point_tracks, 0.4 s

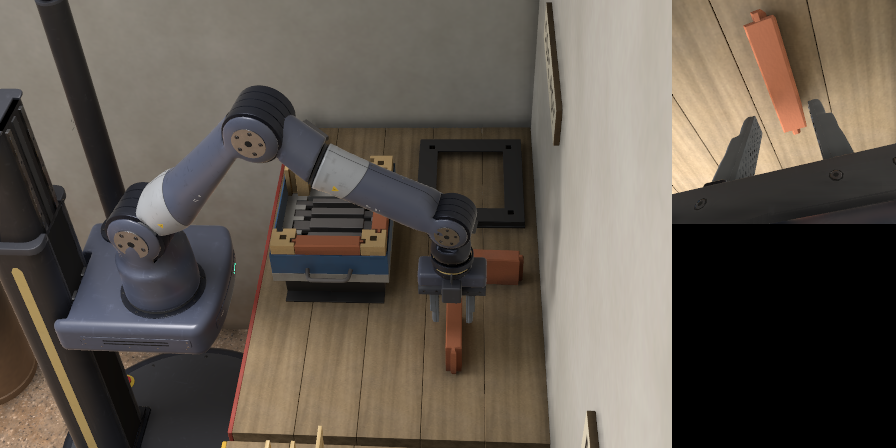R 201 155 1761, 9 72 69, 99 2 -14, 46. Base. Camera 1465, -8 -71 -69
0: (451.2, 265.0, 1.678)
1: (432.5, 312.3, 1.766)
2: (470.9, 313.5, 1.756)
base: (0.000, 0.000, 0.000)

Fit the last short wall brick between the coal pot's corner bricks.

0: (451.8, 266.1, 1.695)
1: (433.2, 313.0, 1.782)
2: (471.2, 314.1, 1.773)
